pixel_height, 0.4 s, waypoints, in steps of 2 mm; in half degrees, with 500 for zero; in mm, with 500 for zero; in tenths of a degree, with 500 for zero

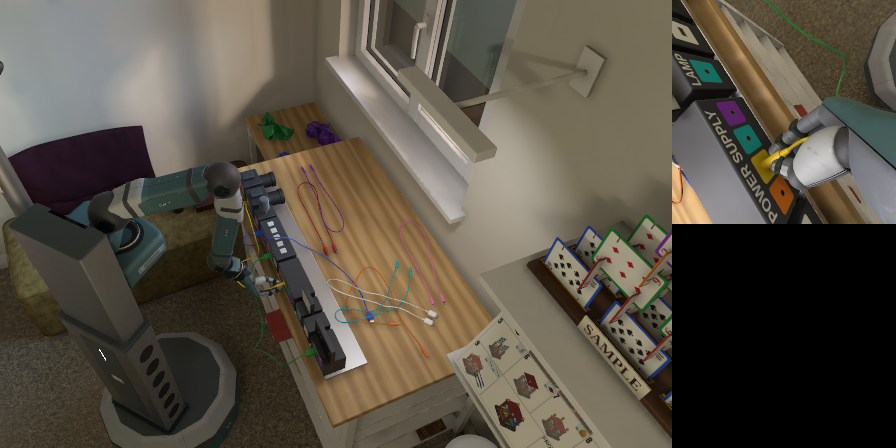R -144 1510 1052, 87 27 40, -9 90 -42, 0, tips 13 45 122, 23 60 127, 5 49 122. Base. Camera 2351, 3 75 66, 100 -4 0

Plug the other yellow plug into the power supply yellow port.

R277282420500500500531t503476502i499510498m500519503 B500500500
